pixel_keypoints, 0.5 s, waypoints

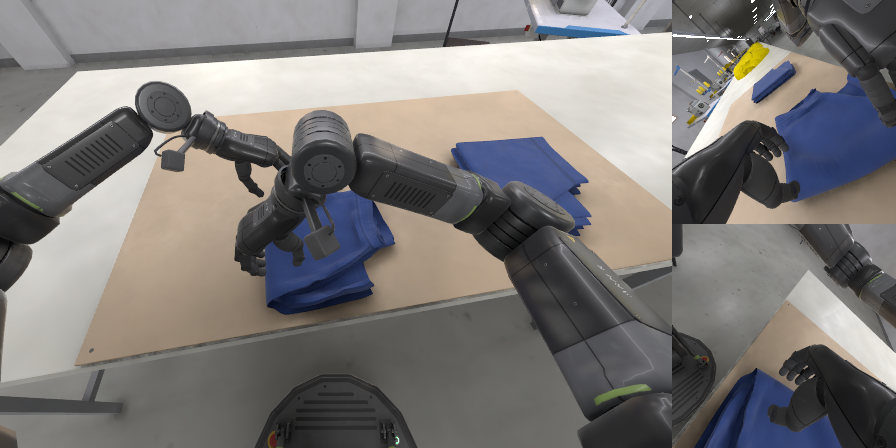R -97 68 424, 9 59 80, -98 19 -3, 45, tips 15 17 124, 21 77 125, 4 77 125, -13 77 122, -28 79 109. L -132 -75 532, 15 58 80, -97 23 1, 45, tips 15 -17 124, 21 -77 125, 4 -77 125, -13 -78 122, -27 -80 110. Base. Head 0 45. Camera 472, 0 -60 -80

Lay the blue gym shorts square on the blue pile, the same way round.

R393512508447563504407576511t500500500i500500500m500500500r500500500l500500500 L401387515413460514445448511t500500500i500500500m500500500r500500500l500500500 B500500500
